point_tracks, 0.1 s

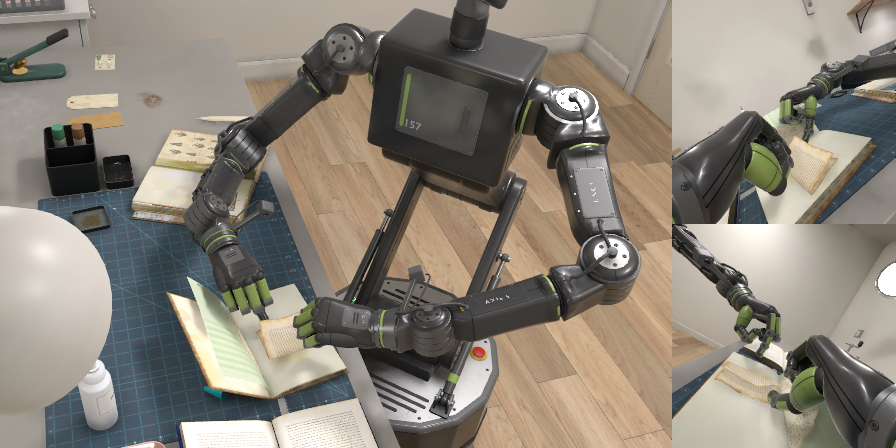R -118 161 1269, 35 93 12, 31 1 -95, 1, tips 17 19 125, 19 34 74, 6 36 72, -10 41 60, -21 40 55. L -52 174 1253, -61 36 70, 77 45 45, 0, tips 25 -42 82, 17 -51 123, 6 -43 75, -10 -40 66, -22 -39 60. Camera 1024, 8 -75 -65
0: (239.3, 252.6, 1.255)
1: (263.6, 317.5, 1.280)
2: (266.4, 319.1, 1.259)
3: (0.017, 0.019, 0.125)
4: (0.019, 0.034, 0.074)
5: (0.006, 0.036, 0.072)
6: (-0.010, 0.041, 0.060)
7: (-0.021, 0.040, 0.055)
10: (349.1, 306.7, 1.169)
11: (308.8, 329.4, 1.258)
12: (299.3, 324.8, 1.249)
13: (0.025, -0.042, 0.082)
14: (0.017, -0.051, 0.123)
15: (0.006, -0.043, 0.075)
16: (-0.010, -0.040, 0.066)
17: (-0.022, -0.039, 0.060)

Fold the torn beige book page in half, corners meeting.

0: (238.7, 253.4, 1.255)
1: (263.4, 318.2, 1.279)
2: (266.1, 319.8, 1.259)
4: (0.020, 0.034, 0.072)
10: (348.2, 307.2, 1.169)
11: (308.0, 329.9, 1.258)
12: (298.5, 325.2, 1.249)
13: (0.022, -0.043, 0.081)
14: (0.014, -0.050, 0.123)
15: (0.006, -0.044, 0.075)
